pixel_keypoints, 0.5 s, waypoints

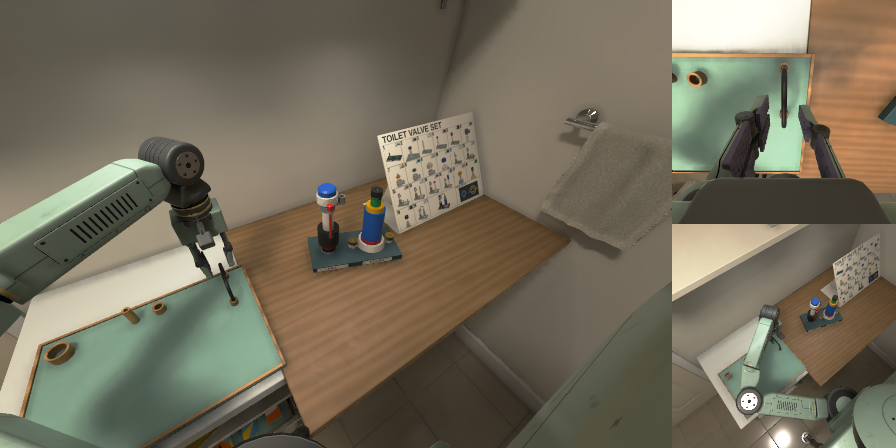R -263 86 571, 0 77 64, 85 -34 40, 37. Base. Camera 1342, 0 -76 -64

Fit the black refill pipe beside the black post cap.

R369511540376575539396563531 B500500500
